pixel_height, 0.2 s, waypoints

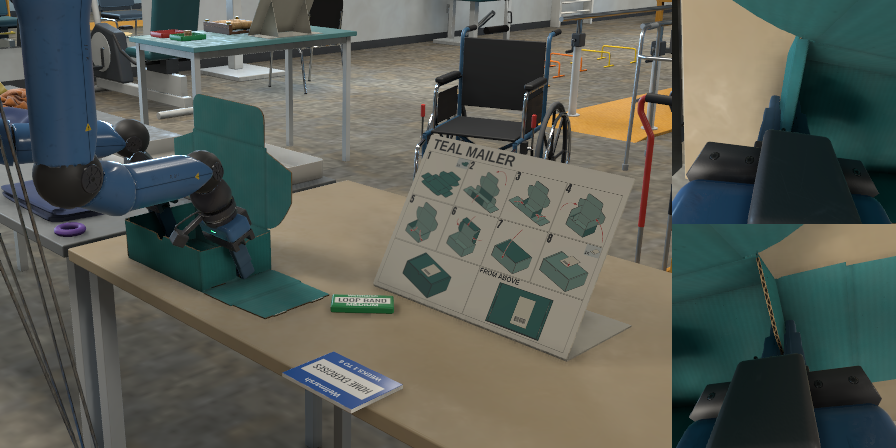R -172 617 1604, 28 92 28, 68 1 -73, 6. L -344 603 1780, 24 94 24, 69 1 -72, 13. Base. Camera 639, 0 31 95, 100 0 0

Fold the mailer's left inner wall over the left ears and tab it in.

R243272014498500500494 L168233030499502500498 B500500500
